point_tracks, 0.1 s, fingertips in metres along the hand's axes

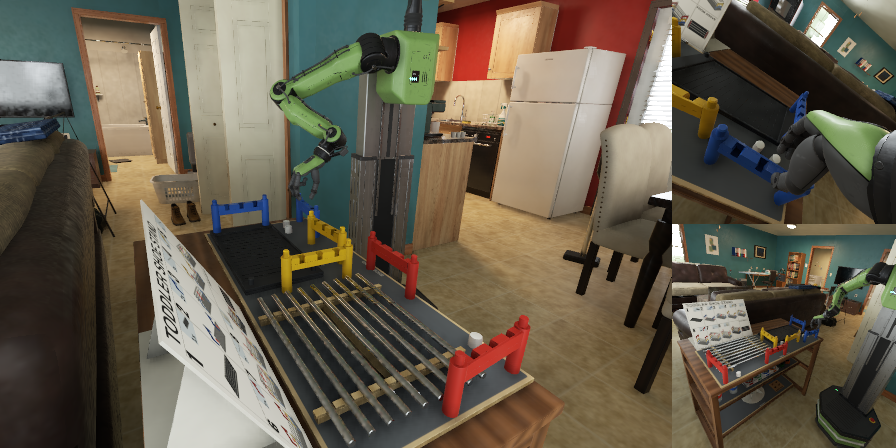R -105 -96 1196, -7 95 31, -90 7 -42, 29, tips 15 25 124, 23 69 125, 6 69 125, -10 40 66. Base. Camera 441, 3 -94 -34
0: (305.7, 159.4, 1.159)
1: (310.9, 194.6, 1.206)
2: (297.4, 195.1, 1.186)
3 thumb: (0.015, 0.025, 0.124)
4 index: (0.023, 0.069, 0.125)
5 middle: (0.006, 0.069, 0.125)
6 ring: (-0.010, 0.040, 0.066)
base: (0.000, 0.000, 0.000)

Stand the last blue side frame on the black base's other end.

0: (305.7, 161.0, 1.160)
1: (310.9, 195.9, 1.208)
2: (297.5, 196.6, 1.187)
